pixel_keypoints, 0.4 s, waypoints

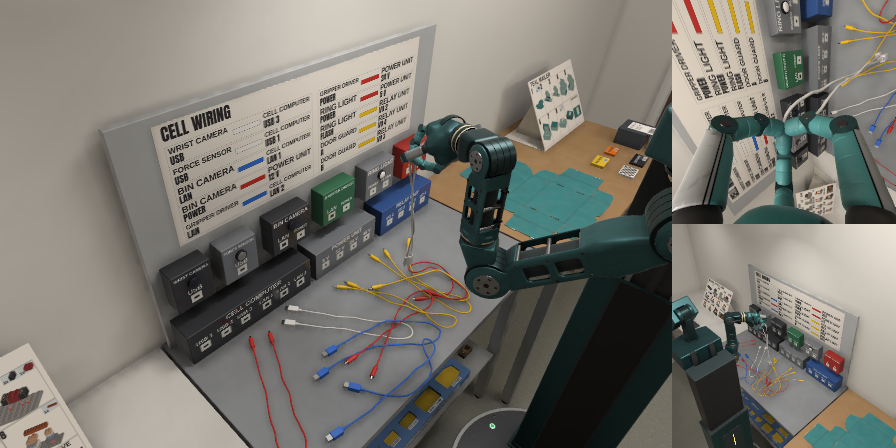R 164 -149 1049, -52 16 84, -8 97 -24, 0, tips 0 -7 138, 8 4 138, -7 4 137. Base. Camera 976, 1 -79 -61

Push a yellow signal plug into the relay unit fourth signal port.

R611374499572391500572407498t500514488i481489482m518489483 B615500499
